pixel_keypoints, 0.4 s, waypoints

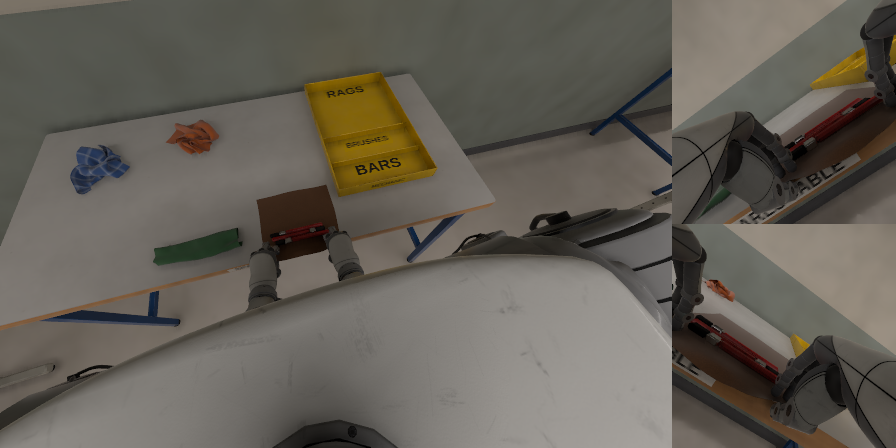R -15 61 696, -15 -4 99, -21 -97 -7, 8, tips 17 39 134, 26 61 136, 7 65 135, -11 43 71. L -185 100 677, -9 -5 99, 21 97 7, 11, tips 16 -36 134, 26 -62 135, 7 -65 136, -11 -43 71. Base. Camera 1462, 0 -44 -90

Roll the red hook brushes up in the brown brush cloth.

R501545503495533501493524498t501506500i499497499m500500500r500500500 L431571503440553501438544499t501494501i499508500m500500500r500501500 B500500500
